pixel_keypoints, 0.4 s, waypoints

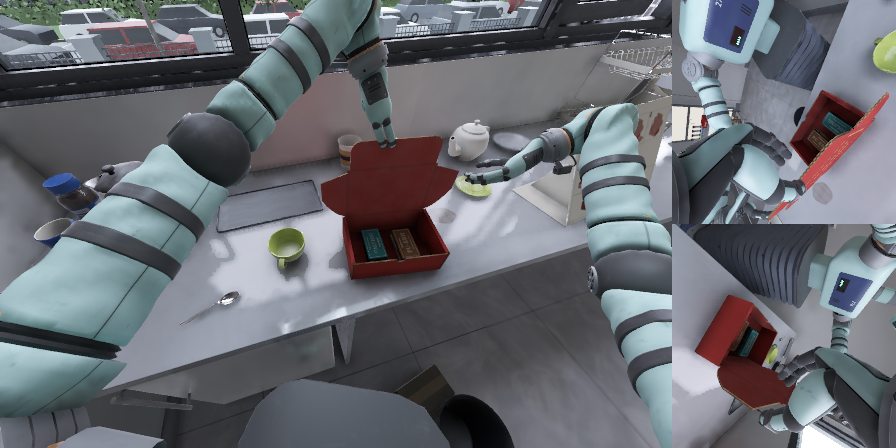R 322 -121 515, -59 -10 80, -68 60 -42, 44, tips 12 11 105, 18 67 106, 3 68 105. L 92 -178 449, 34 26 91, -26 -90 35, 30, tips 13 -18 104, 18 -60 105, 4 -61 105. Base. Head 8 42. Camera 1382, -2 -66 -75

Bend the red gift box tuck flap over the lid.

R707411499644409503631432497t500500500i500500500 L536313564542363551551393549t500499500i500501500m500501500 B500500500 E499500
